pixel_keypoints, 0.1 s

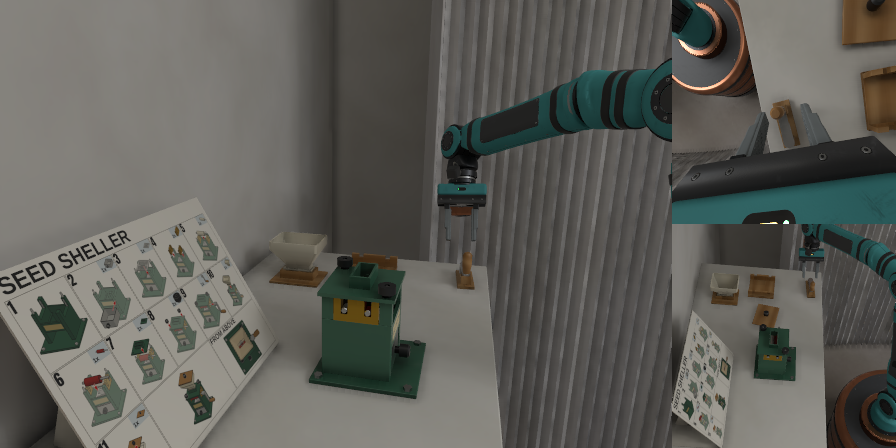R 293 27 1177, -5 99 -15, -97 -2 24, 46. Camera 446, 1 -97 -25

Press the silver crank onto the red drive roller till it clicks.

R630451553642521553615519550
